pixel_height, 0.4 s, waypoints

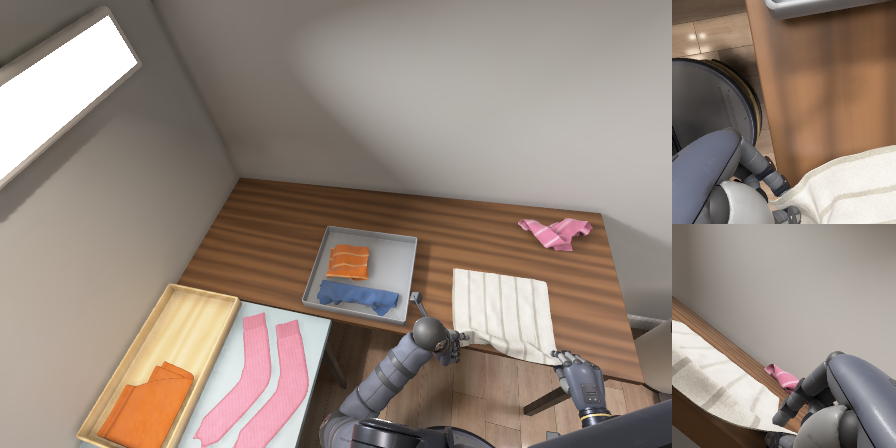R 435 943 247, 2 71 71, 2 -71 71, 0, tips 15 38 124, 16 56 125, 7 44 68, -10 42 61, -21 40 56. L 219 943 308, 84 48 23, 47 -87 12, 0, tips 14 -39 124, 17 -54 125, 6 -44 71, -10 -41 61, -21 -40 56. Base. Camera 972, -11 78 61, 99 14 0

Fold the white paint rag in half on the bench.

R555361029500500500515t499488501i498512501m499500504r500499503l500500502 L459340033500500500514t501513500i497488499m500500503r500501503l500500502 B500500500
